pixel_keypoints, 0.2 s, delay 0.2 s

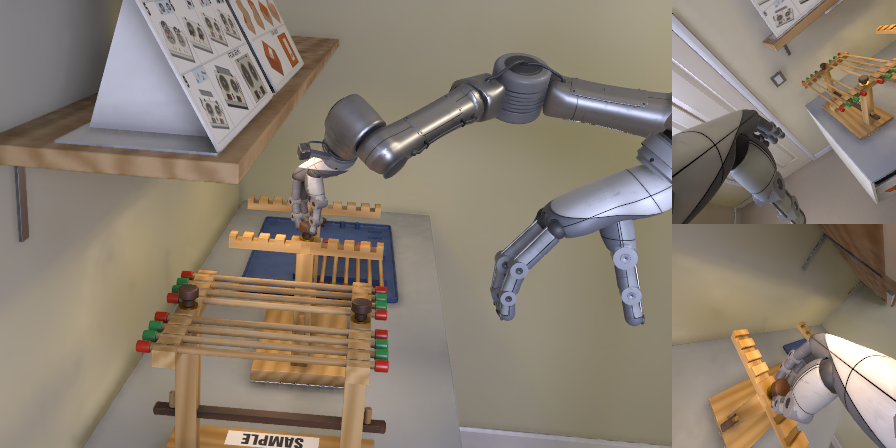R -51 0 1421, -7 95 30, -48 -30 83, 21, tips 16 32 134, 25 69 135, 6 69 135, -11 64 132. L 224 77 761, -6 95 31, 100 8 -4, 104, tips 9 10 133, 25 -112 135, 6 -113 135, -11 -113 131. Base. Camera 755, 6 -95 -31

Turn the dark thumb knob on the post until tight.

R476402499474502504469495496t500521493i498486496m500495498r500500500 L751438501 B500500500
